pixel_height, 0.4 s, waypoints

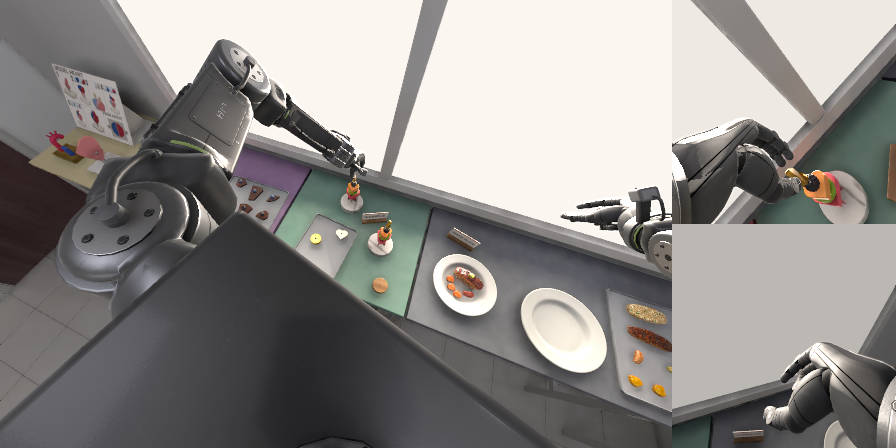R 485 399 243, -26 82 50, 88 0 47, 21, tips 13 16 104, 13 63 105, 5 37 63, -9 34 55, -18 32 50. L 68 623 536, 1 100 0, -51 1 -86, 21, tips 12 -22 105, 20 -56 105, 5 -56 105, -8 -34 55, -18 -33 48. Base. Head 37 62. Camera 818, 0 88 47, 100 0 0

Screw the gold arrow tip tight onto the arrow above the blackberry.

R575210420500500500499t500500500i500500500m500500500r500500500l500500500 L354172195499402501501t500501500i499500500m500500500r500500500l500500501
